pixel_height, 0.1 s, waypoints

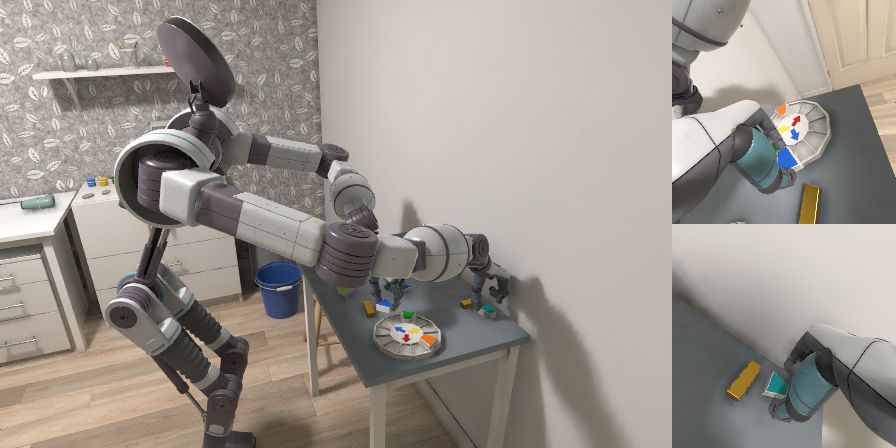R 449 778 1149, 0 100 1, 92 -1 39, 40, tips 21 16 153, 21 99 155, 9 55 92. L 131 756 1129, -1 100 1, -73 -1 68, 22, tips 21 -28 153, 23 -85 154, 9 -56 78. Base. Camera 828, -1 40 92, 100 3 0

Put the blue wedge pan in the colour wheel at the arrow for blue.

R488300050500500500501t500500500i500499500m500500500 L387308067500498499484t501482496i502515496m500500500 B500500500
